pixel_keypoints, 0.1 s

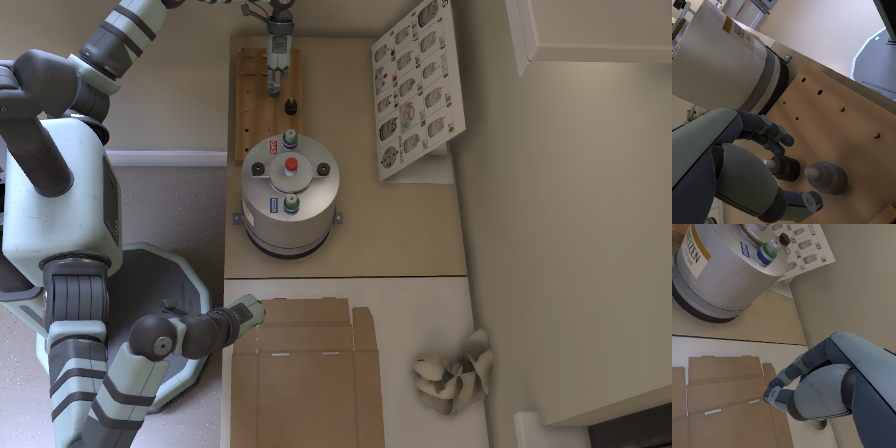R -169 177 1237, -9 40 91, 73 -60 33, 0, tips 13 37 104, 14 46 105, 5 37 57, -8 35 50. L -153 -368 1672, -9 41 91, -2 -91 41, 48, tips 13 -9 104, 20 -69 106, 5 -69 105, -8 -34 55. Base. Camera 2264, 9 -40 -91

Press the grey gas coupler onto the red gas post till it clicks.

R405613500402649499413636501t500502499i500497499m500500500r500500500 L438232504438261505438298503t500500500i500499500m500500500r500500499 B500500500
